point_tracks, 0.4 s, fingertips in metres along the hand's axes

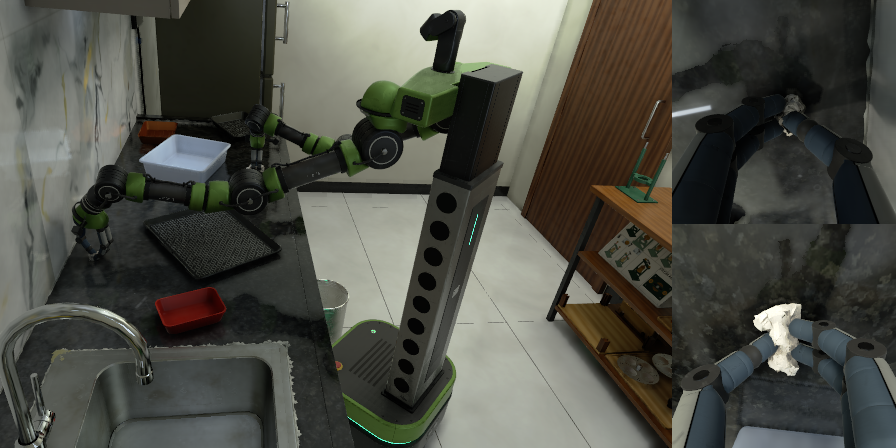R -317 -230 1993, -11 86 50, 11 51 -85, 9, tips 0 -13 145, 12 12 146, -12 13 146. L -664 79 1381, -11 86 50, -99 -16 6, 0, tips 0 6 147, 12 -7 148, -12 -7 148. Base. Camera 1709, 11 -86 -50
0: (256.5, 136.8, 1.933)
1: (255.6, 163.7, 2.006)
2: (255.4, 166.7, 1.981)
3 thumb: (0.000, -0.013, 0.145)
4 index: (0.012, 0.012, 0.146)
5 middle: (-0.012, 0.013, 0.146)
10: (89.1, 213.8, 1.322)
11: (91.3, 250.9, 1.382)
12: (98.2, 252.1, 1.381)
13 thumb: (0.000, 0.006, 0.147)
14 index: (0.012, -0.007, 0.148)
15 middle: (-0.012, -0.007, 0.148)
base: (0.000, 0.000, 0.000)

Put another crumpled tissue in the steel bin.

0: (256.2, 136.9, 1.933)
1: (255.3, 164.3, 2.002)
2: (255.2, 166.4, 1.985)
3 thumb: (0.000, -0.006, 0.143)
4 index: (0.012, 0.007, 0.145)
5 middle: (-0.012, 0.007, 0.145)
10: (96.6, 202.8, 1.334)
11: (97.9, 241.0, 1.390)
12: (104.8, 242.2, 1.389)
13 thumb: (0.000, -0.009, 0.139)
14 index: (0.012, 0.007, 0.142)
15 middle: (-0.012, 0.005, 0.142)
base: (0.000, 0.000, -0.001)
